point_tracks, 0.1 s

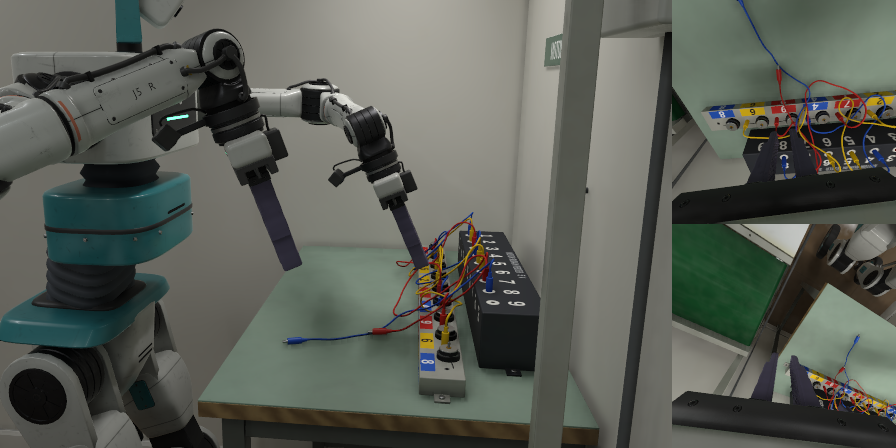R -61 41 808, 33 90 29, -22 -22 95, 22. L 153 64 1145, 39 91 14, 8 -19 98, 22. Base. Camera 1251, 1 -97 -22
0: (253.3, 168.5, 0.773)
1: (289.8, 259.2, 0.788)
2: (284.9, 250.3, 0.828)
10: (393.9, 197.9, 1.128)
11: (418.2, 255.3, 1.165)
12: (419.5, 260.8, 1.124)
base: (0.000, 0.000, 0.000)

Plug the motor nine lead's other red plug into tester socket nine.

0: (253.4, 168.6, 0.773)
1: (289.9, 259.3, 0.788)
2: (285.0, 250.4, 0.828)
10: (396.4, 209.0, 1.136)
11: (405.6, 269.6, 1.177)
12: (407.2, 275.5, 1.136)
